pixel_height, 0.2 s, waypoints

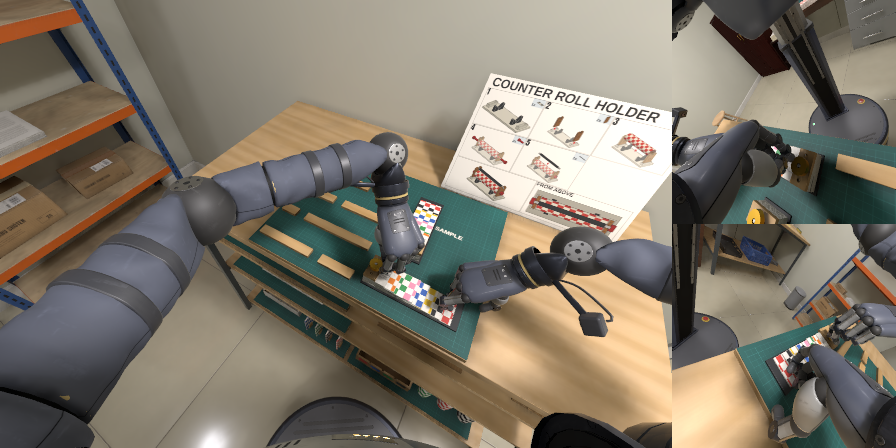R 257 537 213, -2 100 0, -100 -2 3, 33, tips 15 13 110, 15 79 111, 7 43 74, -10 40 66, -21 39 60. L 102 489 289, 1 100 0, -26 1 97, 0, tips 16 -56 117, 25 -54 125, 4 -44 119, -10 -40 60, -21 -40 55. Base. Head -3 51. Camera 559, 0 78 63, 100 0 0

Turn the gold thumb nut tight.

R463309022500500499501t500500500i499504501m500500500r500500499l500500500 L384263070500500500500t501493495i498511496m500501500r500499497l500500498 B500500500
